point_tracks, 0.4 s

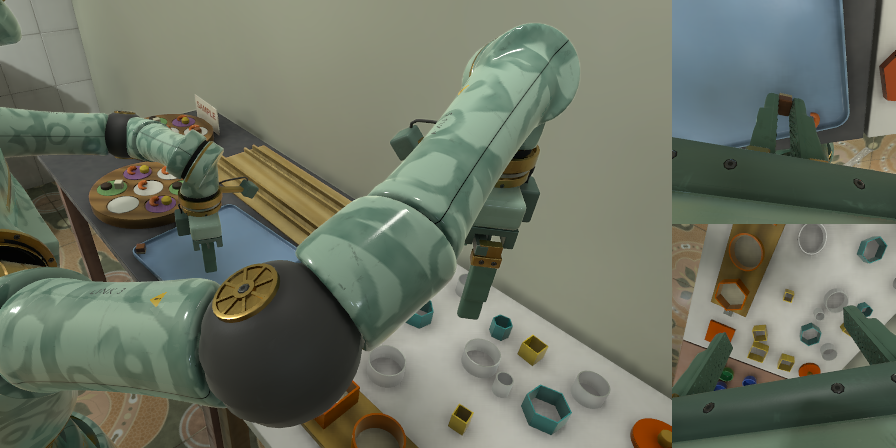R 141 48 521, -5 81 59, 13 -58 80, 110. L -229 68 863, -5 81 59, 31 57 -76, 13. Base. Camera 634, 5 -80 -59
0: (490.7, 171.1, 0.450)
1: (469.4, 309.7, 0.468)
2: (459.0, 231.4, 0.573)
10: (201.1, 205.9, 0.793)
11: (209.9, 266.5, 0.851)
12: (207.9, 255.0, 0.876)
base: (0.000, 0.000, 0.000)

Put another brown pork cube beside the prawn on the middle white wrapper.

0: (490.6, 170.6, 0.450)
1: (469.4, 309.2, 0.469)
2: (459.0, 231.0, 0.573)
10: (182.6, 172.5, 0.831)
11: (191.9, 232.6, 0.890)
12: (191.3, 222.7, 0.914)
